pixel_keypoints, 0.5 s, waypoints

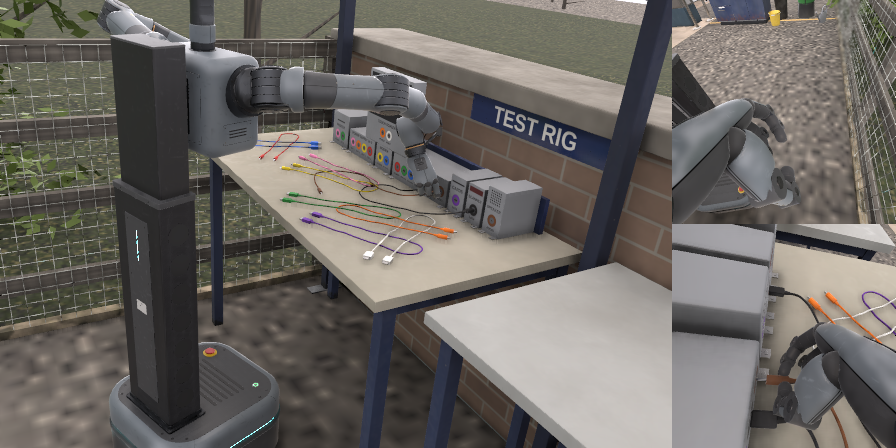R 296 -90 1927, 23 70 67, 15 66 -74, 0, tips 16 33 108, 25 54 109, 6 45 63, -14 43 56. L -534 -366 2131, -38 64 67, 51 -46 73, 19, tips 17 -22 108, 26 -70 109, 6 -44 75, -13 -40 67. Base. Camera 1568, 7 -91 -41

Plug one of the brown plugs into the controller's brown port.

R589412501593452503596461500t501506498i500495497m500500500r500500500 L352298500349336502339343498t500500500i500500500m500500500r500500500 B500500500
